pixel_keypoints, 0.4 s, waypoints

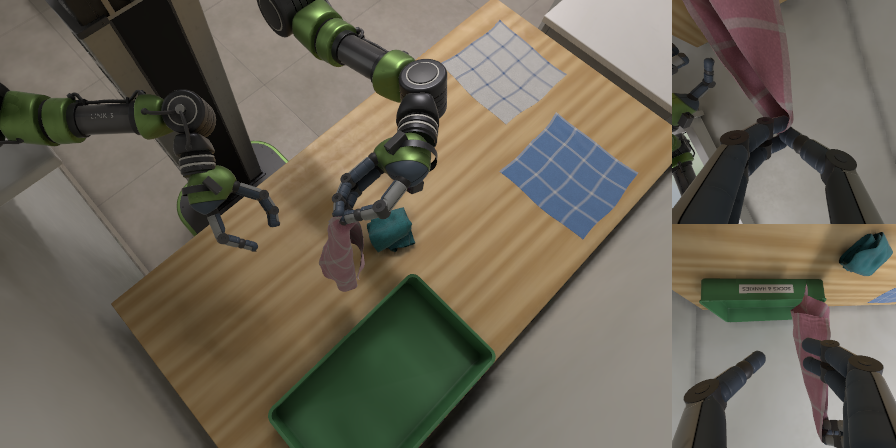R -137 14 745, 70 66 27, 60 -75 27, 40, tips 0 -29 146, 12 28 146, -12 28 146. L 15 -13 587, -72 70 -3, 54 52 -67, 0, tips 0 4 143, 12 -2 147, -12 -2 146. Base. Camera 1750, 1 -33 -94

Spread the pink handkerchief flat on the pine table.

R379439511417528507441488509t500497500i500503500m500503500 L568398500t500479488i500520489m500518489 B500500500
